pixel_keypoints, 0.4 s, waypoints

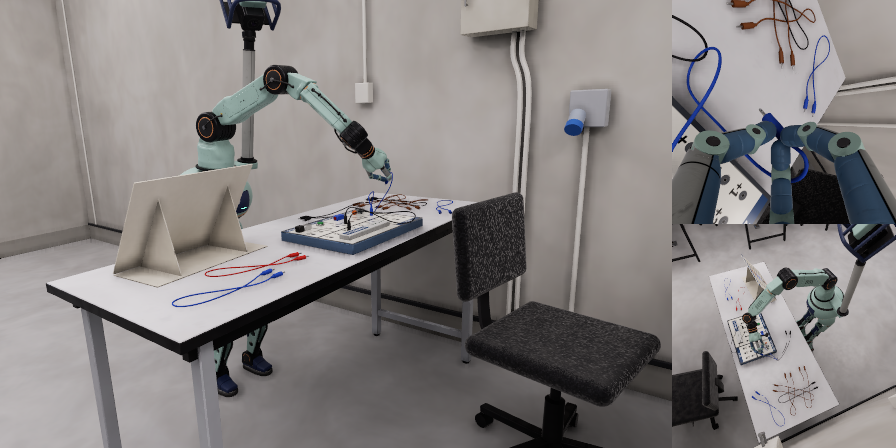R 193 -178 1819, 53 49 69, 85 -36 -39, 5, tips 0 -17 147, 7 1 142, -7 1 142. Base. Camera 1174, -3 -97 -23

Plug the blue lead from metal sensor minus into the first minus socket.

R539401478551434476554430481i491499496m509499495 B500500500
